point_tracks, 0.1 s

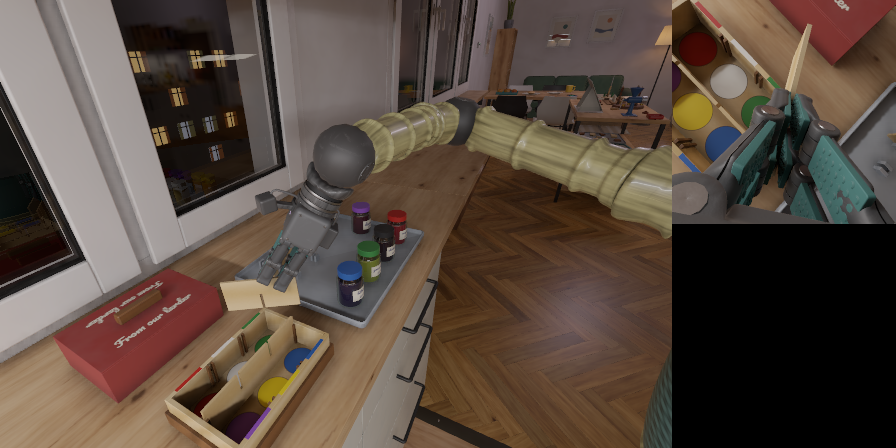R -101 87 538, -49 79 38, -3 -45 89, 3. Base. Camera 1363, -4 -89 -46
0: (307.0, 218.2, 0.493)
1: (273.3, 279.4, 0.528)
2: (275.2, 271.1, 0.549)
base: (0.000, 0.000, 0.000)

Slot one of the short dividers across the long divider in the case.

0: (299.1, 230.4, 0.450)
1: (264.6, 291.6, 0.496)
2: (268.6, 283.5, 0.513)
